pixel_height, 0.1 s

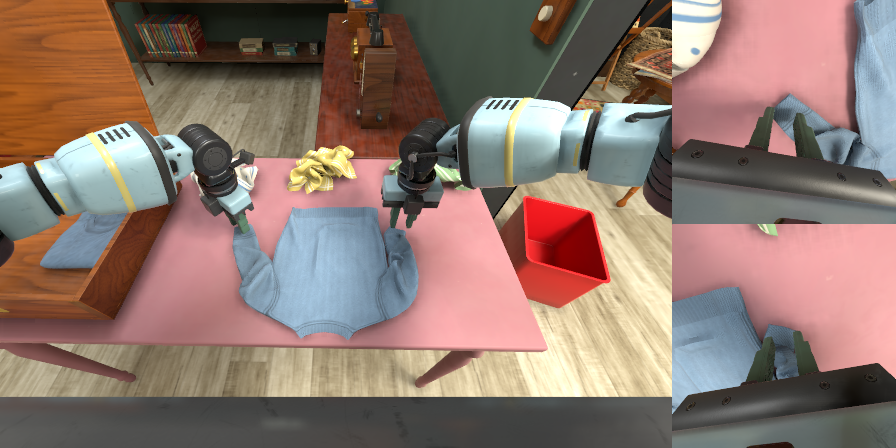R 149 492 391, -1 100 0, 100 1 -1, 26. L -225 504 394, 1 100 0, 76 -1 -65, 27. Base. Head 0 52. Camera 536, 0 79 62, 100 0 0

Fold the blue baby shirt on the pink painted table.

R399227020500500500500 L240226020500500500500 B500500500
